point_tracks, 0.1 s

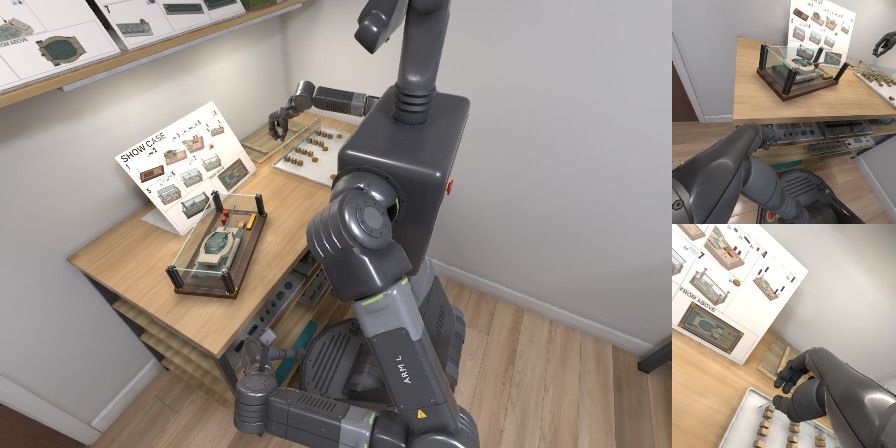R -216 -333 1281, -8 68 73, -85 -42 31, 7, tips 15 36 125, 24 57 125, 6 58 125, -10 40 66, -21 39 59. L -130 280 785, 48 7 88, 86 18 -48, 96, tips 15 12 123, 21 -106 124, 4 -106 125, -13 -107 122, -28 -104 102. Base. Camera 804, 1 -71 -70
0: (277.3, 107.0, 1.194)
1: (281.6, 137.4, 1.277)
2: (276.0, 135.0, 1.285)
3: (0.015, 0.036, 0.125)
4: (0.024, 0.057, 0.125)
5: (0.006, 0.058, 0.125)
6: (-0.010, 0.040, 0.066)
7: (-0.021, 0.039, 0.059)
10: (243.1, 356.8, 0.679)
11: (299.6, 351.3, 0.757)
12: (261.2, 333.7, 0.812)
13: (0.015, 0.012, 0.123)
14: (0.021, -0.106, 0.124)
15: (0.004, -0.106, 0.125)
16: (-0.013, -0.107, 0.122)
17: (-0.028, -0.104, 0.102)
base: (0.000, 0.000, 0.000)

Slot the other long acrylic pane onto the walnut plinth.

0: (285.7, 100.3, 1.232)
1: (289.3, 130.3, 1.315)
2: (283.8, 128.0, 1.323)
4: (0.023, 0.057, 0.125)
10: (243.1, 356.8, 0.679)
11: (299.6, 351.2, 0.757)
12: (261.2, 333.7, 0.812)
